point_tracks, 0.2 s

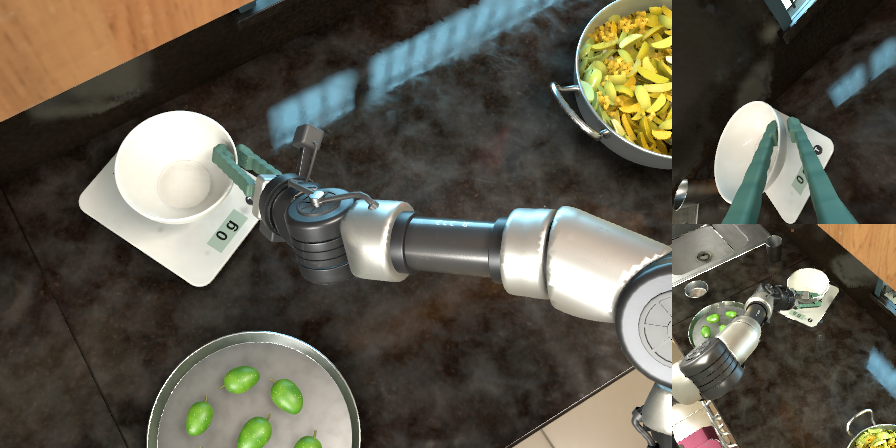R -128 -83 1045, -46 -37 81, 87 -2 49, 10. Camera 1948, 0 -37 -93
0: (270.5, 188.0, 0.947)
1: (220.8, 155.9, 1.037)
2: (243.5, 156.3, 1.052)

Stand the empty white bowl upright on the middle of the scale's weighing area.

0: (248.3, 184.4, 0.968)
1: (203.4, 154.1, 1.059)
2: (218.2, 154.2, 1.069)
